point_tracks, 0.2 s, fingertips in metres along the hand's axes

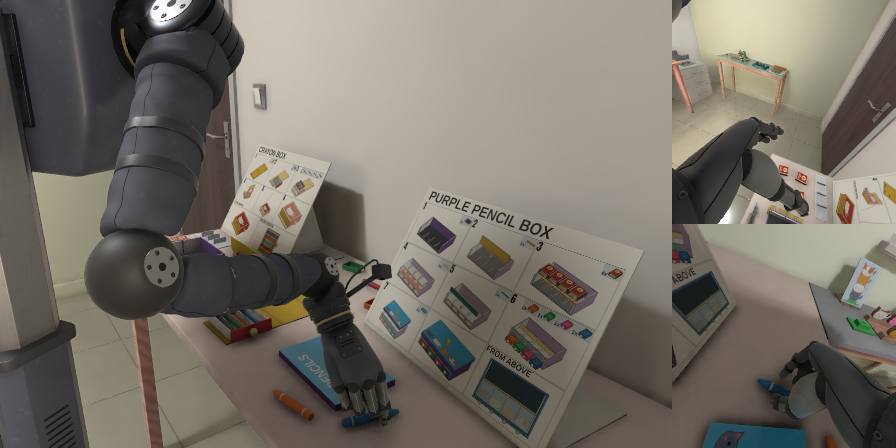R 62 280 735, 24 90 36, 31 28 -91, 14, tips 15 26 125, 16 67 126, 6 43 74, -10 40 66, -22 39 60. L -476 -257 1199, 24 44 87, 94 10 -31, 96, tips 15 12 123, 21 -106 124, 4 -106 125, -13 -107 122, -28 -104 102. Base. Camera 506, 0 -96 -29
0: (358.1, 343.2, 0.692)
1: (371.8, 400.6, 0.751)
2: (380.5, 414.6, 0.720)
3 thumb: (0.015, 0.026, 0.125)
4 index: (0.016, 0.067, 0.126)
5 middle: (0.006, 0.043, 0.074)
6 ring: (-0.010, 0.040, 0.066)
7 little: (-0.022, 0.039, 0.060)
10: (111.2, 86.1, 1.095)
11: (161.9, 119.9, 1.181)
12: (123.5, 118.5, 1.217)
13 thumb: (0.015, 0.012, 0.123)
14 index: (0.021, -0.106, 0.124)
15 middle: (0.004, -0.106, 0.125)
16 ring: (-0.013, -0.107, 0.122)
17 little: (-0.028, -0.104, 0.102)
base: (0.000, 0.000, 0.000)

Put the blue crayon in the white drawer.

0: (357.7, 349.8, 0.696)
1: (371.3, 406.4, 0.754)
2: (379.9, 420.5, 0.724)
4 index: (0.015, 0.066, 0.125)
10: (111.4, 86.3, 1.095)
11: (162.1, 120.1, 1.181)
12: (123.6, 118.6, 1.217)
